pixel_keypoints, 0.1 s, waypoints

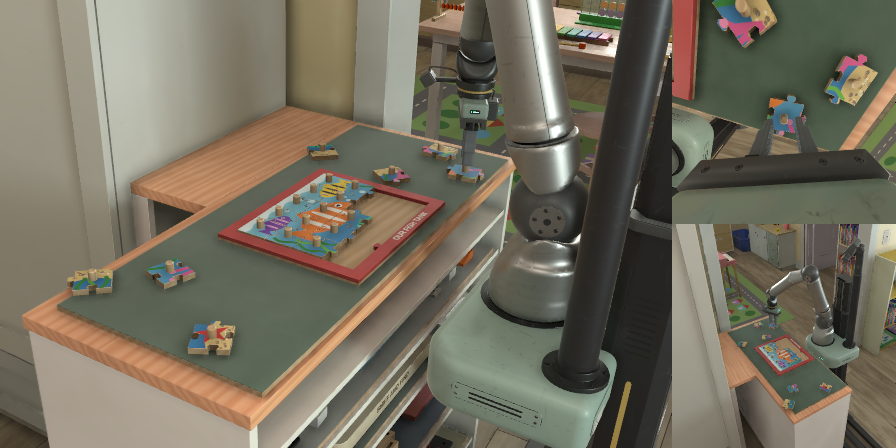R 250 -130 1536, -3 89 46, 10 -46 88, 30. Base. Camera 643, 3 -89 -46

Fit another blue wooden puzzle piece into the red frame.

R635308501629406501628391501 B500500500
